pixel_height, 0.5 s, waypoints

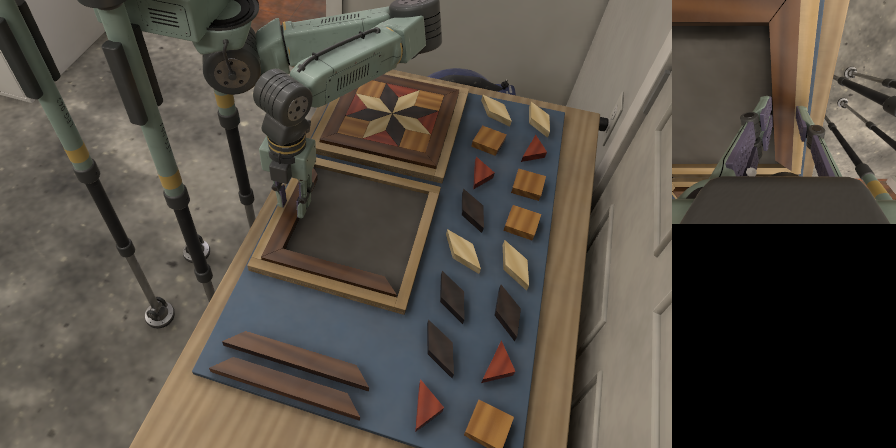R -84 819 686, 0 100 0, -95 0 31, 31. Base. Camera 878, 0 79 61, 100 0 0

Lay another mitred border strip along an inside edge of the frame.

R291213084500532500505 B499500500
